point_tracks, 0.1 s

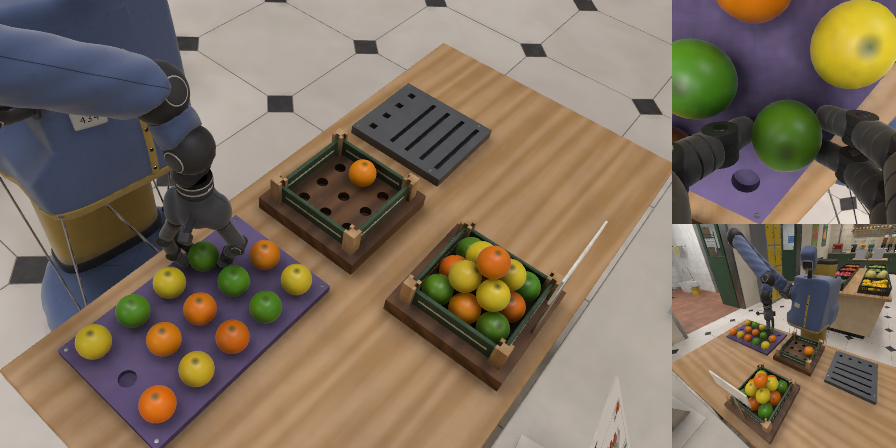R -236 56 1117, -8 63 77, -98 -19 5, 46, tips 0 -35 176, 15 34 178, -15 34 177. Base. Camera 945, 8 -63 -77
0: (197.6, 210.9, 1.025)
1: (221.8, 257.5, 1.115)
2: (186.1, 250.6, 1.119)
3: (0.000, -0.035, 0.176)
4: (0.015, 0.034, 0.178)
5: (-0.015, 0.034, 0.177)
base: (0.000, 0.000, 0.000)

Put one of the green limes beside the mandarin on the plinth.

0: (197.5, 208.4, 1.020)
1: (217.5, 254.6, 1.111)
2: (190.2, 249.3, 1.114)
3: (0.000, -0.022, 0.173)
4: (0.015, 0.024, 0.175)
5: (-0.015, 0.024, 0.175)
